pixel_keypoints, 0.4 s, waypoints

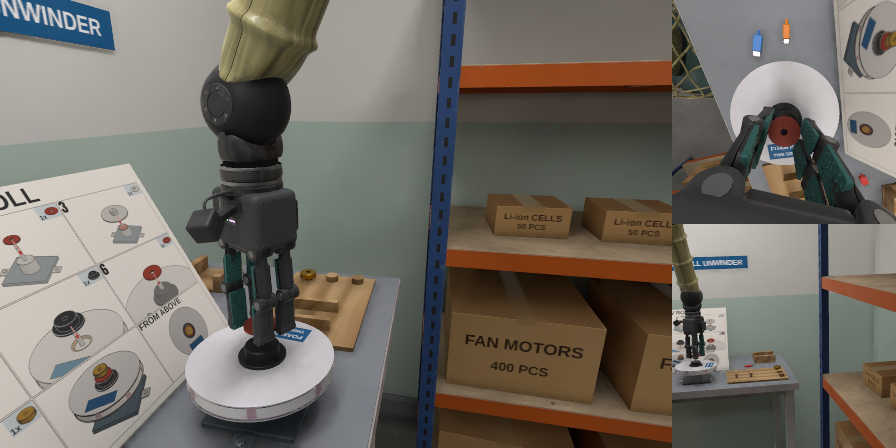R -86 104 460, 1 96 28, -72 -19 66, 37. Base. Camera 347, 0 -96 -28

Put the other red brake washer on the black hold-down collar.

R418501505437662510411639499 B500500500
